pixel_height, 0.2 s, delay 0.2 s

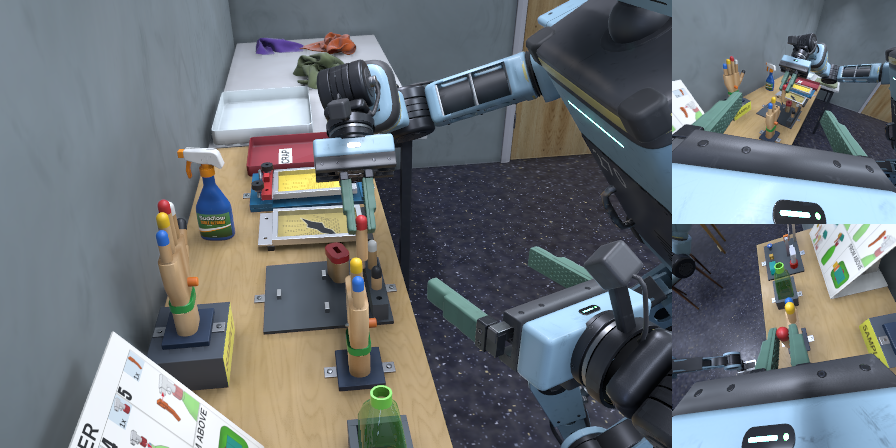R 15 416 692, 6 67 -74, -100 1 -8, 15. L 130 331 446, -47 8 88, 88 6 46, 110. Base. Camera 636, -2 51 86, 100 5 0

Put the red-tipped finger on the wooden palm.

R352238218499501500495 L492276305 B500500500
